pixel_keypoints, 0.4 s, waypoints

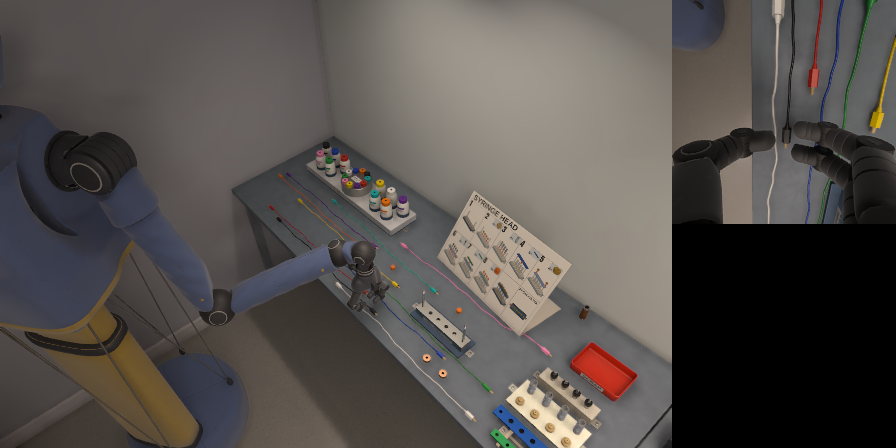R 114 276 1641, 11 71 70, 79 -49 37, 19, tips 0 -22 159, 15 20 160, -15 20 160. Base. Camera 1402, -10 -71 -70

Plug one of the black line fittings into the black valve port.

R530587508529622509535615507t500500500i500500500m500500500 B500500500
